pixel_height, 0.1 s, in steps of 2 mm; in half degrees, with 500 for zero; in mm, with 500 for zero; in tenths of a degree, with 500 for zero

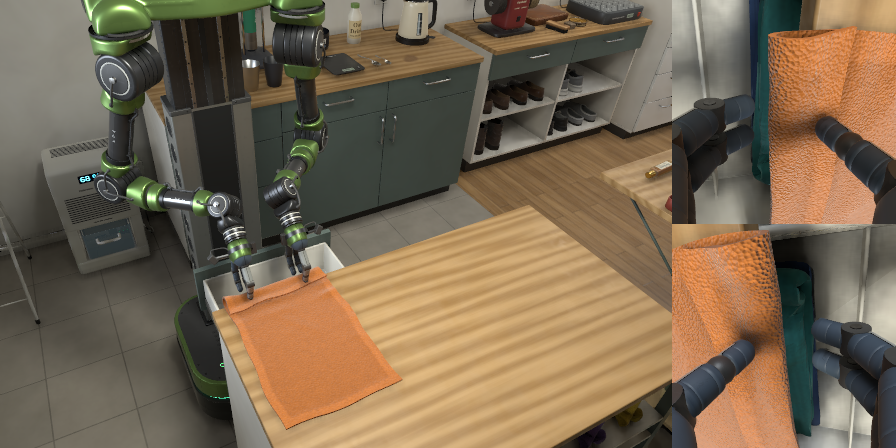R -220 1085 1073, 13 96 -26, -43 29 86, 39, tips 0 -29 145, 12 27 147, -12 27 147. L -74 1085 1143, 13 96 -25, 44 -28 -85, 42, tips 0 31 145, 12 -28 146, -12 -28 146. Base. Camera 1901, 1 62 78, 100 -2 0

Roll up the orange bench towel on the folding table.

R246290405484499492502t500500500i500500500m500501500 L300273405485501492502t500500500i500498501m500499500 B500500500
